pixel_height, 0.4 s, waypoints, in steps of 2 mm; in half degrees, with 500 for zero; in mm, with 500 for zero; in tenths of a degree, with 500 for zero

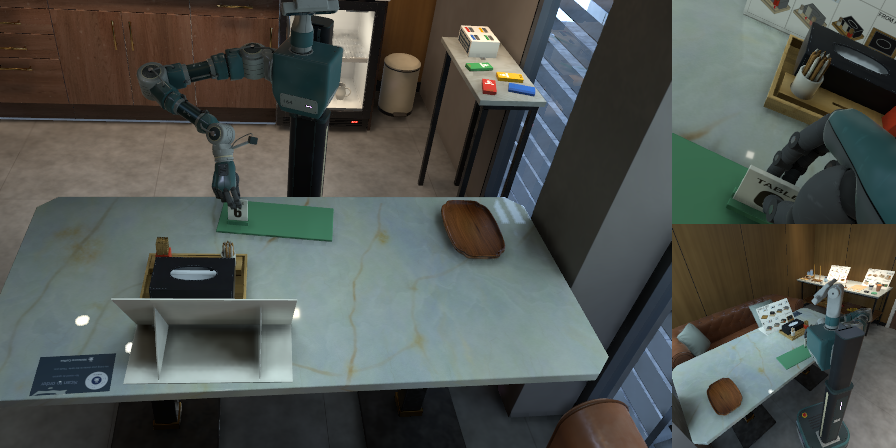R -210 1208 1535, 26 97 0, -3 0 -100, 11, tips 15 33 124, 24 58 125, 7 60 125, -10 40 66, -22 39 60. Base. Camera 2065, 6 64 77, 100 -9 0

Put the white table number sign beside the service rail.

R236201429500500500489t500507500i500492500m500494500r500500500l501500499
